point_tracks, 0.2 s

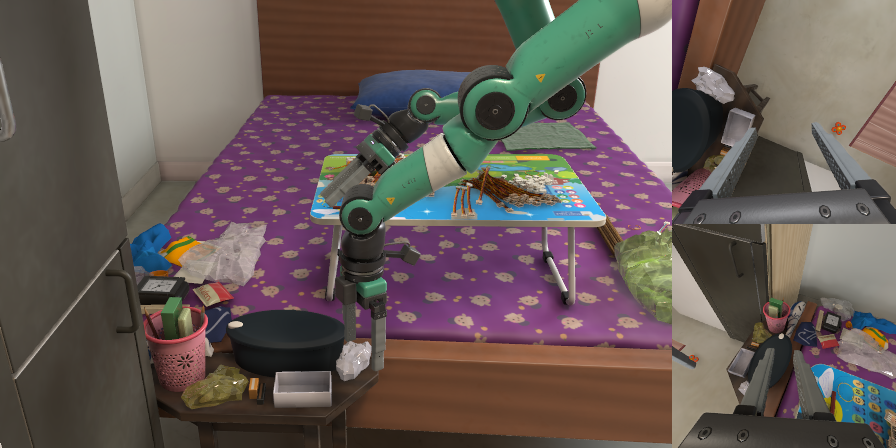R -12 -52 1262, -73 68 11, -24 -40 88, 28. L 44 200 1078, 2 91 42, 45 36 -81, 80. Base. Camera 1281, -2 -91 -42
0: (375.3, 151.6, 1.249)
1: (331.9, 200.0, 1.241)
2: (326.0, 190.8, 1.283)
10: (361.9, 281.8, 1.028)
11: (378.1, 362.9, 1.038)
12: (348.0, 331.2, 1.119)
base: (0.000, 0.000, 0.000)

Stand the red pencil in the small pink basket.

0: (375.4, 151.8, 1.248)
1: (331.9, 200.2, 1.240)
2: (326.1, 191.0, 1.282)
10: (362.1, 282.3, 1.027)
11: (378.3, 363.5, 1.037)
12: (348.1, 331.6, 1.118)
base: (-0.035, 0.015, -0.111)
